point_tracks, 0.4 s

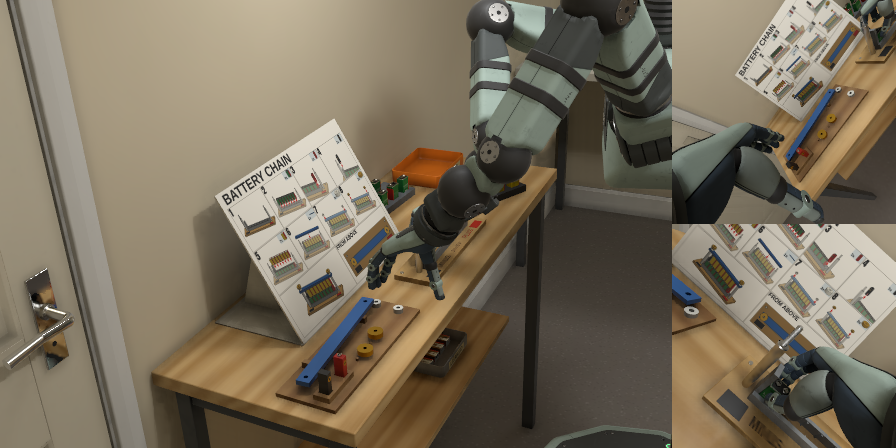R 177 46 1658, -5 96 28, -88 -17 43, 13, tips 13 26 104, 20 51 105, 5 51 105, -9 36 47. L 109 92 1241, 7 90 43, 82 19 -54, 81, tips 13 10 103, 18 -89 104, 3 -89 105, -11 -90 102. Base. Camera 1623, -7 -90 -43
0: (429.1, 187.5, 1.624)
1: (431.8, 247.8, 1.651)
2: (416.5, 244.7, 1.665)
3: (0.013, 0.026, 0.104)
4: (0.020, 0.051, 0.105)
5: (0.005, 0.051, 0.105)
6: (-0.009, 0.036, 0.047)
10: (405.7, 211.5, 1.189)
11: (438.6, 292.8, 1.214)
12: (379.6, 277.1, 1.268)
13: (0.013, 0.010, 0.103)
14: (0.018, -0.089, 0.104)
15: (0.003, -0.089, 0.105)
16: (-0.011, -0.090, 0.102)
base: (0.000, 0.000, 0.000)

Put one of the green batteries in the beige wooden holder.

0: (428.9, 187.9, 1.624)
1: (432.3, 248.4, 1.650)
2: (415.5, 244.9, 1.666)
3: (0.013, 0.024, 0.104)
4: (0.021, 0.053, 0.105)
5: (0.006, 0.053, 0.105)
10: (405.8, 211.5, 1.189)
11: (438.7, 292.8, 1.214)
12: (379.7, 277.1, 1.268)
